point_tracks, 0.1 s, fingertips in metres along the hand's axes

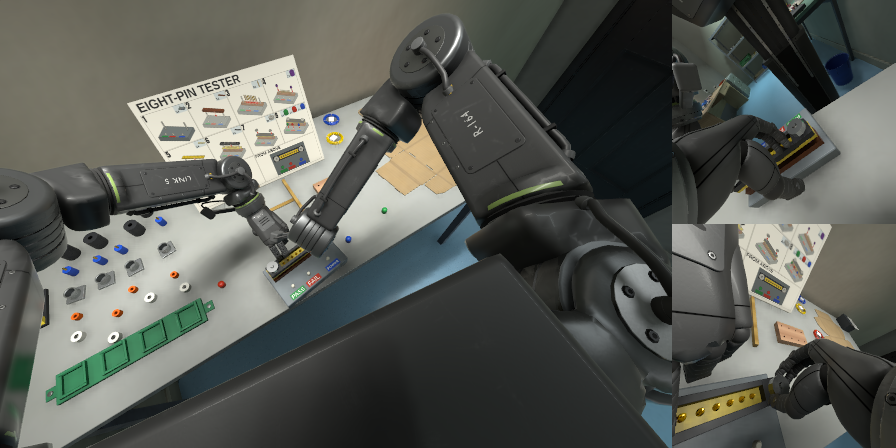R -41 20 626, -1 51 86, 11 -85 51, 19, tips 12 23 104, 19 55 105, 5 55 105, -8 36 47, -19 35 43. L -154 59 604, 1 51 86, -71 -60 37, 42, tips 13 -12 105, 20 -67 105, 5 -67 105, -8 -34 55, -18 -33 50. Base. Camera 1434, 0 -51 -86
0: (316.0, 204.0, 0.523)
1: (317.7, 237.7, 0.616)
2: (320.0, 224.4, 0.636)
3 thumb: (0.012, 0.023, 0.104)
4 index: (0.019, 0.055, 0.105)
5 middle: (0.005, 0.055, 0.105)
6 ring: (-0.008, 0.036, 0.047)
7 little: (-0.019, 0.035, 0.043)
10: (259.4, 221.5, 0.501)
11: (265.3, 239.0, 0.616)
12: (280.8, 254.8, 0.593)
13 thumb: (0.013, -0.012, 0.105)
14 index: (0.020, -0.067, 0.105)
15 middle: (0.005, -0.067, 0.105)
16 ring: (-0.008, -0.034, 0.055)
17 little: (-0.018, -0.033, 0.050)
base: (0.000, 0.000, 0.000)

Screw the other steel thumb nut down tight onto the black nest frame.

0: (315.7, 203.4, 0.524)
1: (318.1, 234.7, 0.620)
2: (319.5, 226.4, 0.633)
3 thumb: (0.017, 0.051, 0.092)
4 index: (0.018, 0.042, 0.100)
5 middle: (0.005, 0.042, 0.099)
7 little: (-0.018, 0.034, 0.044)
10: (260.4, 223.1, 0.506)
11: (265.1, 239.7, 0.620)
12: (281.0, 256.1, 0.598)
14 index: (0.020, -0.066, 0.106)
15 middle: (0.006, -0.069, 0.107)
16 ring: (-0.008, -0.034, 0.054)
